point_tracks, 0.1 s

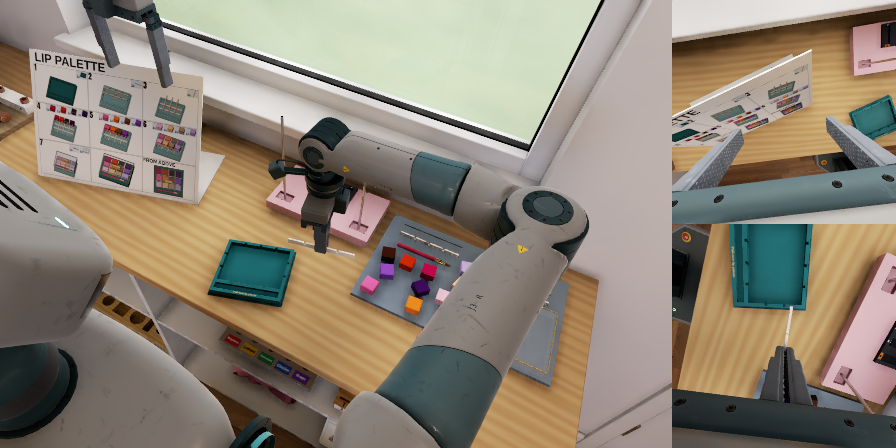R -30 43 908, -5 66 75, 26 -72 65, 3. L -398 -311 894, -6 65 75, 89 38 -26, 128. Base. Camera 813, 6 -65 -76
0: (322.4, 203.6, 0.817)
1: (319.0, 248.1, 0.900)
2: (322.1, 239.8, 0.915)
10: (119.7, 8.3, 0.804)
11: (167.0, 79.7, 0.875)
12: (110.1, 58.6, 0.913)
base: (0.000, 0.000, 0.000)

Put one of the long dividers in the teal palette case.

0: (284.7, 199.1, 0.823)
1: (284.9, 243.1, 0.907)
2: (287.6, 235.8, 0.920)
10: (119.7, 8.5, 0.804)
11: (166.9, 79.9, 0.875)
12: (109.9, 58.7, 0.913)
